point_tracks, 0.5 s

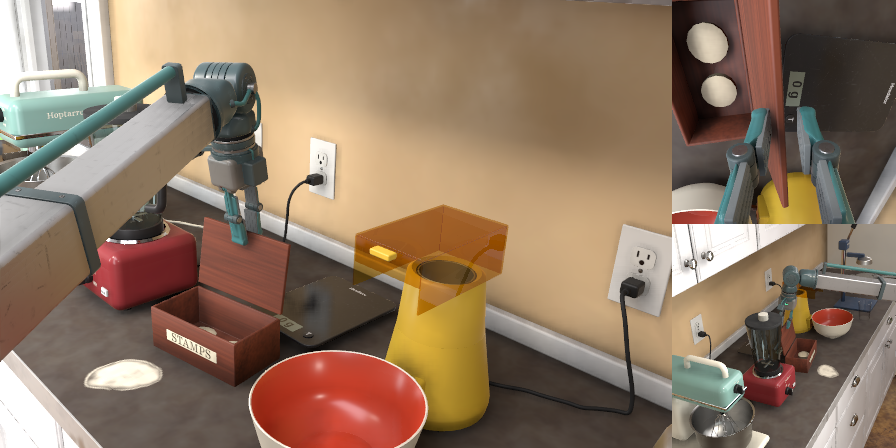R -140 10 1009, 6 88 48, 59 -42 69, 20. Camera 555, 4 -94 -35
0: (234.9, 158.2, 0.951)
1: (236.6, 234.8, 0.995)
2: (254.2, 223.8, 1.023)

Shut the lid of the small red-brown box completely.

0: (233.3, 158.7, 0.949)
1: (235.1, 235.5, 0.992)
2: (252.7, 224.5, 1.020)
